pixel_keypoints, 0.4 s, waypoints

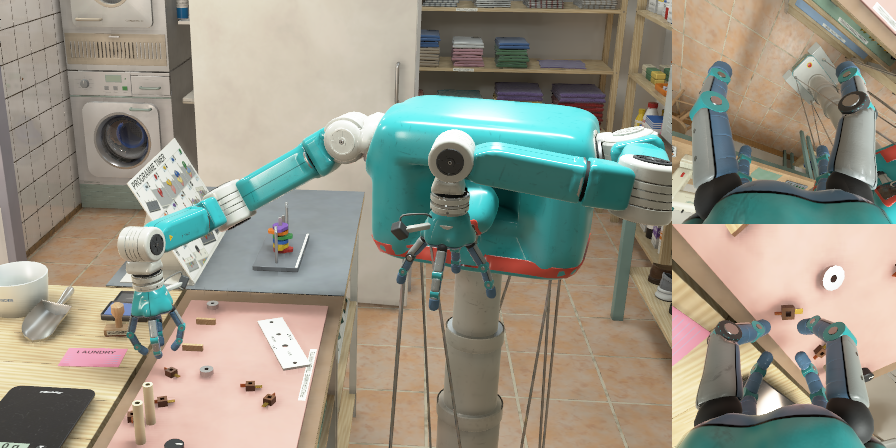R -350 243 1683, 10 96 27, 13 25 -96, 43, tips 0 -28 123, 28 0 123, 0 28 123, -28 0 123. L 175 97 1360, 0 93 36, -94 -13 33, 126, tips 0 73 123, 73 0 123, 0 -73 123, -73 0 123. Base. Camera 902, 0 -93 -35

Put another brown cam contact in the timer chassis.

R330626506341698508339720504t500500500i500500500m500500500r500500500 L611484500 B500500500
